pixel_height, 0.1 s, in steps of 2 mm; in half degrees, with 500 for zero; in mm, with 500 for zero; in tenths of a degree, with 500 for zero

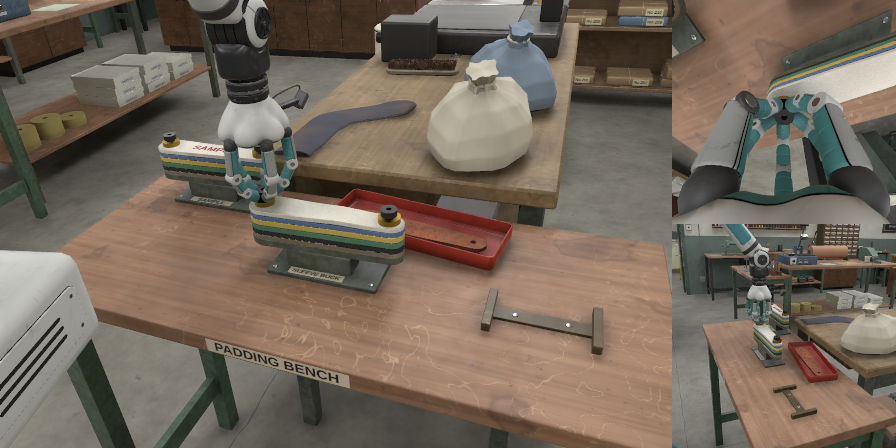R -141 399 761, 0 100 0, -14 0 -99, 18, tips 0 -16 146, 16 -6 146, 10 14 146, -11 13 146, -16 -5 146. Base. Camera 1333, -3 53 85, 100 6 0

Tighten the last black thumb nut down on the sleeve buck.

R262187467500506500485t500519488i476513482m484478481r518479481l526505482 B500500500
